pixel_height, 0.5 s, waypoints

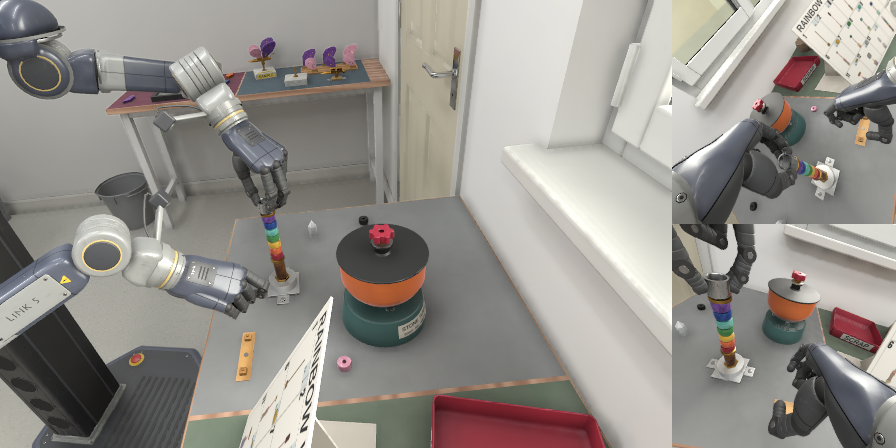R -208 492 490, 6 93 37, 99 -1 -13, 29, tips 16 17 107, 16 78 108, 6 44 74, -10 40 66, -22 39 60. L -160 378 607, -1 100 0, -82 -1 57, 19, tips 16 -30 124, 23 -64 125, 6 -64 125, -10 -40 61, -21 -40 55. Base. Camera 585, -5 58 81, 100 8 0

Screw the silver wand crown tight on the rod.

R239295094t500500500i501501501m500500500r500500500l500500500 L264201208500605500485t498486496i499508498m500507498r500499496l500499497 B500500500
